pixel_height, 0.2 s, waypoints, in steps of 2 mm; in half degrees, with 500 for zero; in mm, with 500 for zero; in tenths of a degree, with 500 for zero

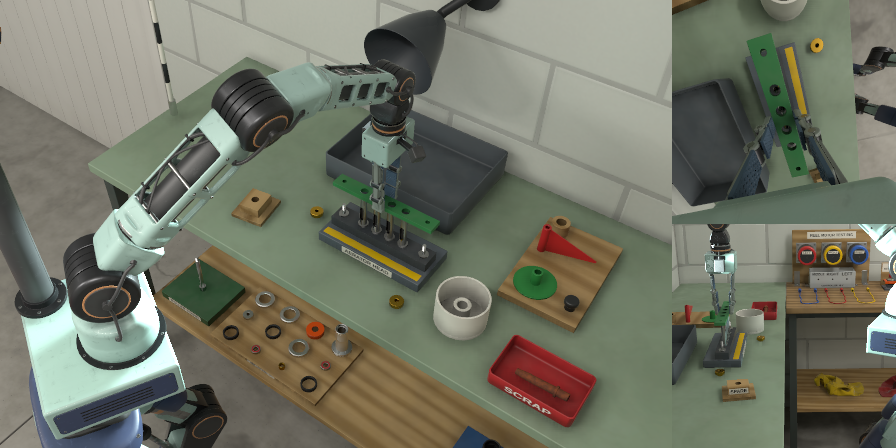R 92 1063 1119, 0 100 0, -60 0 -80, 34. Base. Camera 2025, -1 71 70, 100 1 0

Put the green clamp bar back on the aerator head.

R384196479500500500492 B500500500
